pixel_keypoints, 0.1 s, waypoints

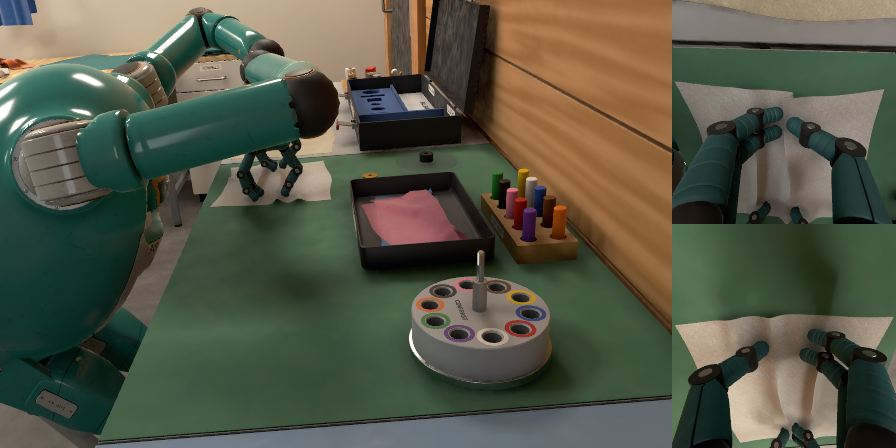R -125 -65 1207, 5 91 41, -100 5 1, 37, tips 0 -25 143, 12 33 146, -12 25 145. L -130 -134 1369, 6 91 40, 100 -6 -2, 3, tips 0 11 141, 12 -9 143, -12 -9 143. Base. Camera 433, -7 -91 -40

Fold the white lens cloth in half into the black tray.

R431362501457449501416452501t500484503i500503501m500512502 L436329500460407499422411500t500532504i500467503m500466503 B500500500
